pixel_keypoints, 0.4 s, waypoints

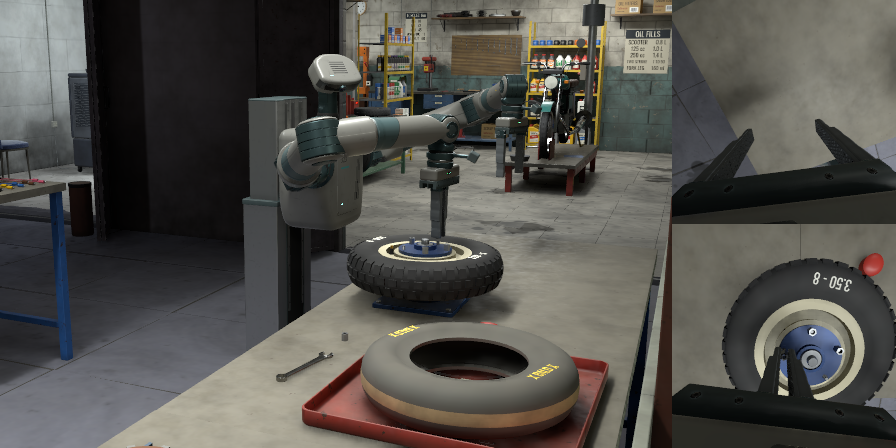R 256 21 2028, 0 98 20, -56 16 -81, 12. L 537 -163 2499, -1 98 19, -62 15 -77, 114. Base. Camera 1354, 0 -98 -20

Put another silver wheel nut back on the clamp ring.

R602441500602511497599513502 L673362500 B500500500
